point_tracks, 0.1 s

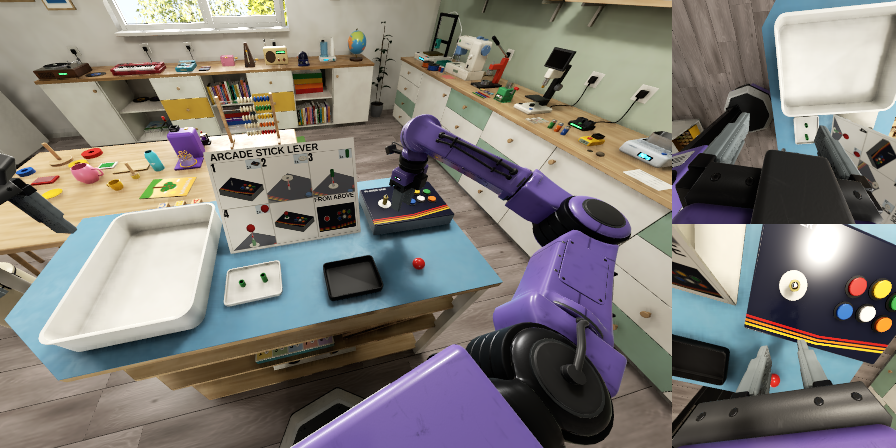R 196 -64 672, 0 69 72, 78 -46 44, 38. L -424 42 307, 0 68 73, 5 -73 68, 94. Head -26 47. Camera 575, 0 -68 -73
0: (410.0, 166.8, 0.585)
1: (393.9, 205.8, 0.659)
2: (406.5, 197.8, 0.684)
10: (-97.8, 182.1, 0.219)
11: (62.3, 223.0, 0.346)
12: (-21.2, 292.5, 0.269)
head: (-0.453, 0.820)

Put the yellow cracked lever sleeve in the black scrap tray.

0: (398.1, 151.2, 0.620)
1: (384.1, 189.7, 0.695)
2: (396.4, 182.5, 0.720)
10: (-97.7, 182.0, 0.220)
11: (62.3, 223.0, 0.346)
12: (-21.2, 292.4, 0.269)
head: (-0.452, 0.819)
